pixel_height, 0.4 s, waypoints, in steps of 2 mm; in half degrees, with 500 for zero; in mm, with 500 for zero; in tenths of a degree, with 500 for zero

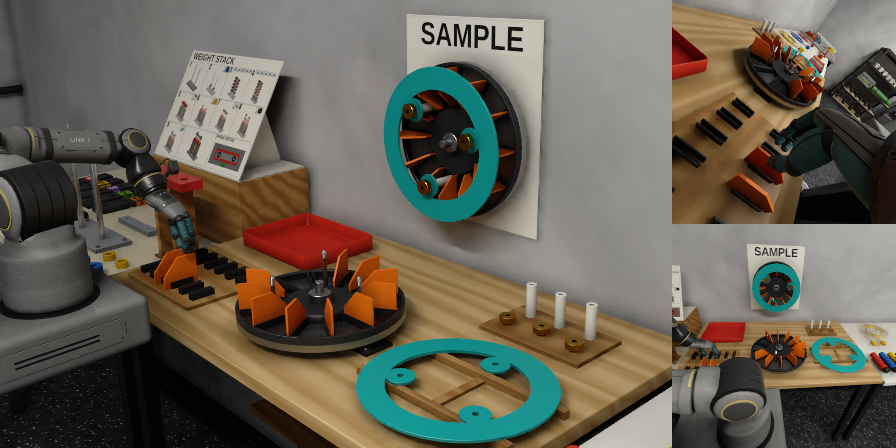R -323 539 1534, 11 99 9, 63 0 -77, 16, tips 13 25 104, 18 53 105, 4 54 105. Base. Camera 1430, -1 31 95, 100 4 0

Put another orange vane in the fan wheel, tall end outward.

R185258430500500500499t500500500i500499500m500500500 B500500500
